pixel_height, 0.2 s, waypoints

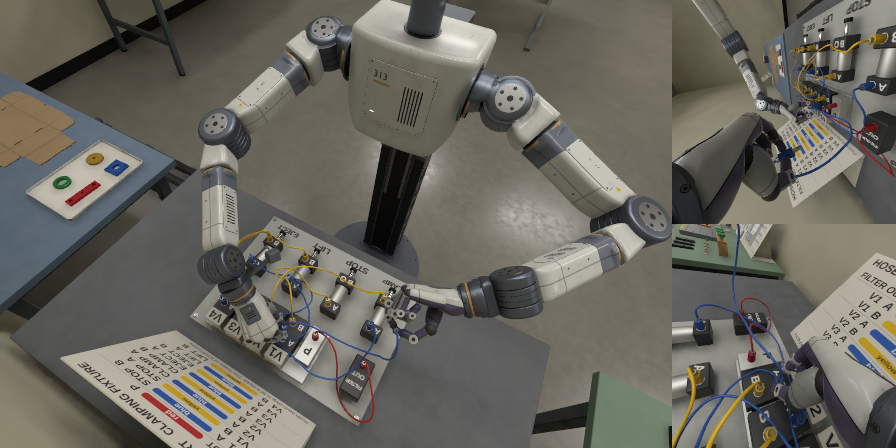R -97 813 260, 33 94 10, 34 -2 -94, 2, tips 17 33 124, 16 56 126, 7 45 63, -11 43 55, -22 42 51. L 128 641 201, -61 53 -58, 69 0 -72, 3, tips 18 -33 107, 18 -56 109, 7 -45 62, -10 -43 55, -22 -42 50. Base. Camera 897, 3 82 57, 100 -3 0

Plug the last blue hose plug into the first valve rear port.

R281329083500500500498t503531486i506471485m500500500r500500500l501500500 L393331256500500500497t499496496i502511493m500499500r500500501l500501500 B500500500
